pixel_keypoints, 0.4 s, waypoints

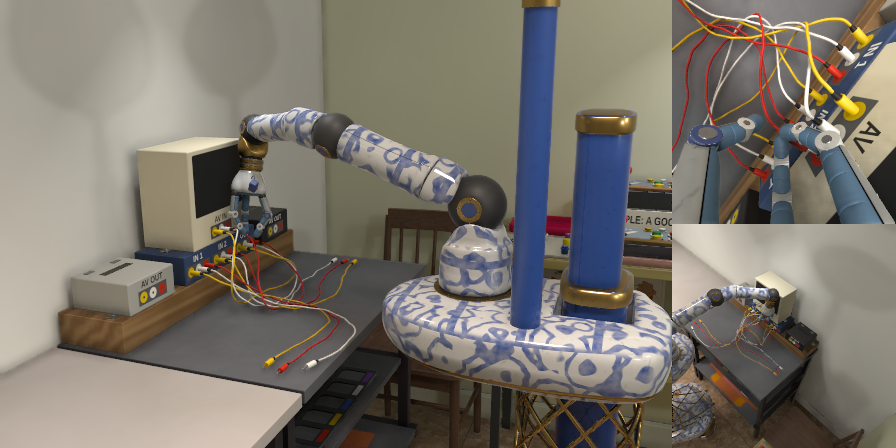R -229 15 1771, -11 99 8, -95 -13 27, 15, tips 0 -34 147, 6 -1 144, -7 0 144. Base. Camera 608, -2 -97 -25

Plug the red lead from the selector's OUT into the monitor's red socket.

R412436501413509501402506500t500500500i489499495m511498494 B500500500
